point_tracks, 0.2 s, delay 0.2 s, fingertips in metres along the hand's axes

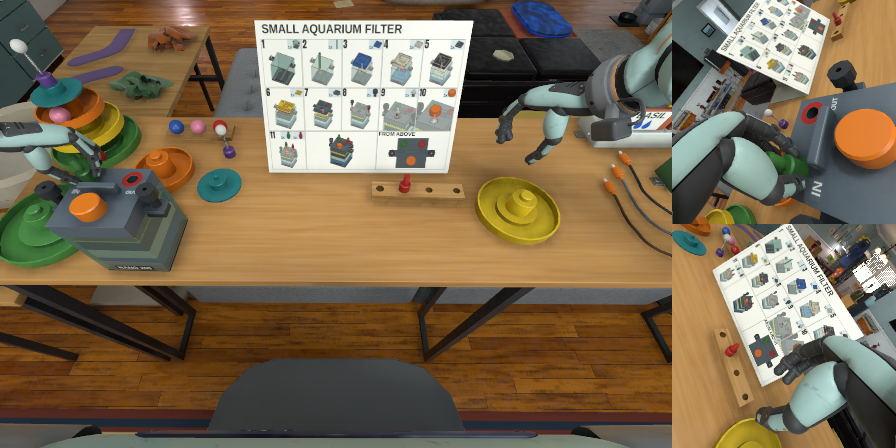R 267 -114 451, 0 55 84, -45 -75 49, 37, tips 13 15 104, 20 64 105, 5 64 105. L -409 -82 504, 5 55 83, -66 64 -38, 15, tips 13 -24 104, 22 -50 105, 3 -53 104. Base. Head 0 54. Camera 544, 0 -55 -83
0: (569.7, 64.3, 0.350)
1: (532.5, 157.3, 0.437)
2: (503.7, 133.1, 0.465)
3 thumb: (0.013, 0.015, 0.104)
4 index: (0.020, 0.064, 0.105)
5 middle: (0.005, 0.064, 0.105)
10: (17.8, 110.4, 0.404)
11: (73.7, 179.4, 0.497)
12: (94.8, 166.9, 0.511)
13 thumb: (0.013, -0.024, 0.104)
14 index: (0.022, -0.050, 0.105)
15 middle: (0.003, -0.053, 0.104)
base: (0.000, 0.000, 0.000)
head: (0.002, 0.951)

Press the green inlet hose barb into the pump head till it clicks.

0: (567.5, 63.3, 0.351)
1: (531.0, 156.3, 0.438)
2: (502.5, 132.3, 0.465)
10: (6.5, 98.7, 0.391)
11: (64.0, 173.4, 0.483)
12: (90.6, 157.9, 0.499)
13 thumb: (0.013, -0.019, 0.104)
14 index: (0.023, -0.056, 0.105)
15 middle: (0.003, -0.058, 0.105)
head: (-0.001, 0.949)
